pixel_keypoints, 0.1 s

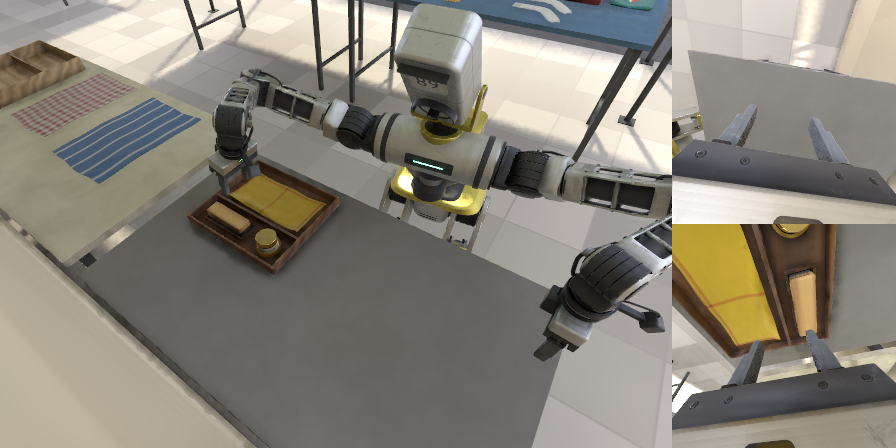R -257 -109 932, -18 50 84, -59 63 -50, 60. L 382 199 647, 5 64 76, -64 61 -47, 73. Base. Camera 771, -4 -65 -76

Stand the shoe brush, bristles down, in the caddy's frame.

R396385499410420499388447499 L744617500 B500500500
